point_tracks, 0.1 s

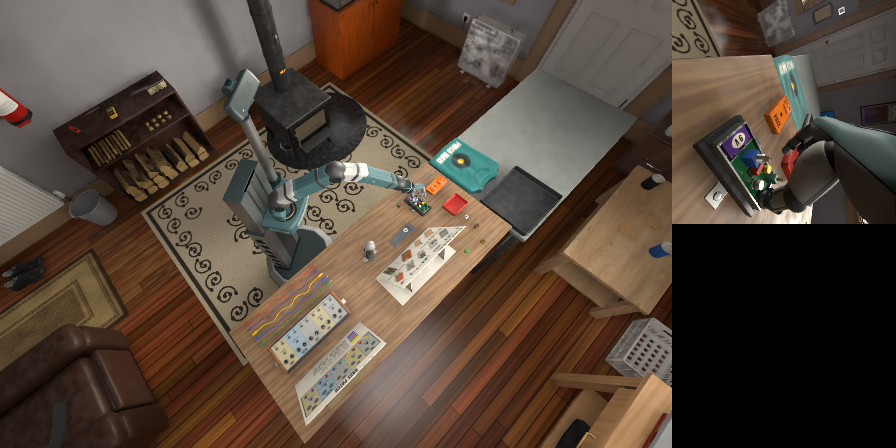R 472 -141 1657, 39 69 60, 74 -63 24, 41, tips 15 9 125, 15 86 126, 6 44 71. Base. Camera 1551, -7 -42 -90
0: (414.1, 181.3, 1.585)
1: (415.3, 201.2, 1.650)
2: (422.7, 194.7, 1.664)
3: (0.015, 0.009, 0.125)
4: (0.015, 0.086, 0.126)
5: (0.006, 0.044, 0.071)
base: (0.000, 0.000, 0.000)

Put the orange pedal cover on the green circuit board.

0: (413.0, 181.2, 1.568)
1: (413.8, 201.6, 1.633)
2: (422.0, 194.6, 1.648)
3: (0.015, 0.006, 0.124)
4: (0.015, 0.089, 0.126)
5: (0.006, 0.043, 0.074)
